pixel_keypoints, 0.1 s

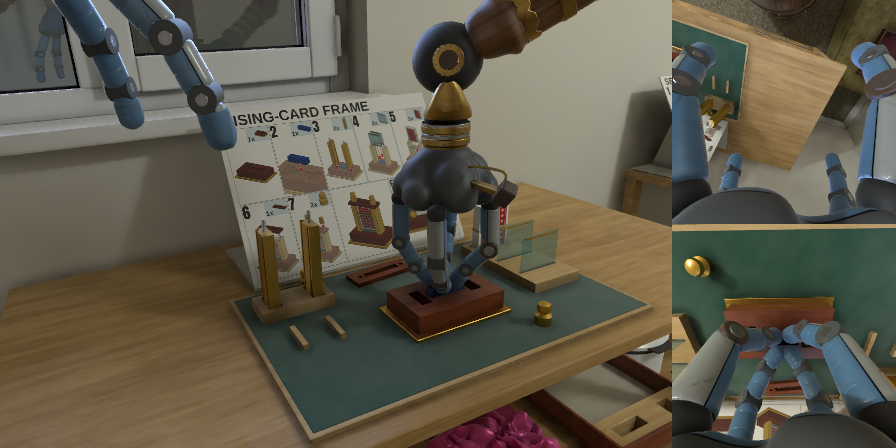R 144 71 682, 5 94 34, -94 -7 34, 12, tips 0 -16 177, 15 -4 177, -3 16 177, -16 3 178. L -189 -55 346, 12 91 41, -4 41 -91, 195, tips 0 110 179, 110 0 179, 0 -110 179, -110 0 179. Base. Camera 1127, -5 -94 -35

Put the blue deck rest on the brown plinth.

R606451500620579497589575502t500492501i507504501m503507500r493497500 B500500500
